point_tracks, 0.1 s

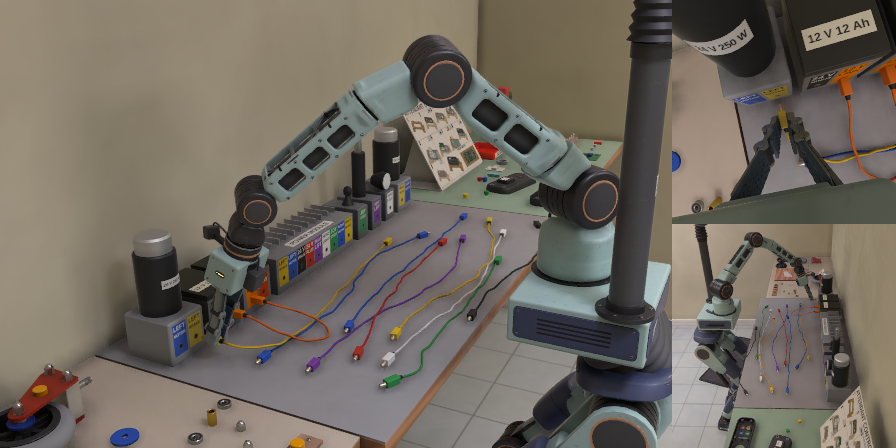R -214 194 1316, -30 83 48, 48 -30 82, 12. Base. Camera 661, -3 -94 -33
0: (231.7, 278.2, 1.259)
1: (210.8, 334.5, 1.303)
2: (221.8, 326.9, 1.330)
base: (0.000, 0.000, 0.000)

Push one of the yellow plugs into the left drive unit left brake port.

0: (231.4, 279.8, 1.261)
1: (212.3, 334.4, 1.310)
2: (219.4, 329.6, 1.327)
